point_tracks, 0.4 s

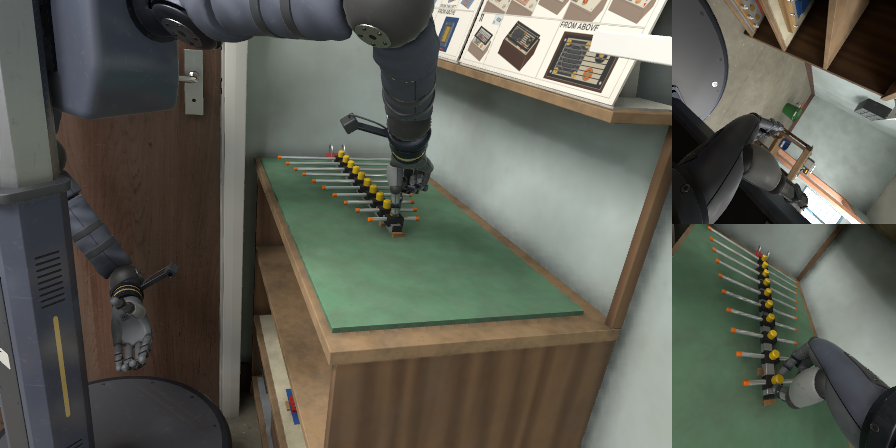R 117 -33 1036, -7 91 41, 27 -38 89, 6, tips 15 33 125, 16 63 126, 7 45 63, -10 42 56, -22 42 50. L -383 197 994, 11 -10 -99, -40 -92 5, 96, tips 15 12 123, 21 -106 124, 4 -106 125, -13 -107 122, -28 -104 102. Base. Camera 1217, 9 -92 -38
0: (403.5, 144.8, 0.987)
1: (394.6, 207.9, 1.025)
2: (397.0, 203.2, 1.048)
3: (0.015, 0.033, 0.125)
4: (0.016, 0.063, 0.126)
5: (0.007, 0.045, 0.063)
6: (-0.010, 0.042, 0.056)
7: (-0.022, 0.042, 0.050)
10: (142.5, 324.2, 1.113)
11: (114.8, 300.8, 0.997)
12: (138.8, 359.2, 0.991)
13: (0.015, 0.012, 0.123)
14: (0.021, -0.106, 0.124)
15: (0.004, -0.106, 0.125)
16: (-0.013, -0.107, 0.122)
17: (-0.028, -0.104, 0.102)
base: (0.000, 0.000, 0.000)

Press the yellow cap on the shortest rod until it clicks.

0: (404.3, 138.8, 0.980)
1: (395.1, 202.9, 1.015)
2: (397.9, 197.4, 1.043)
3: (0.015, 0.028, 0.125)
4: (0.016, 0.066, 0.126)
5: (0.007, 0.043, 0.070)
6: (-0.010, 0.041, 0.060)
7: (-0.022, 0.041, 0.054)
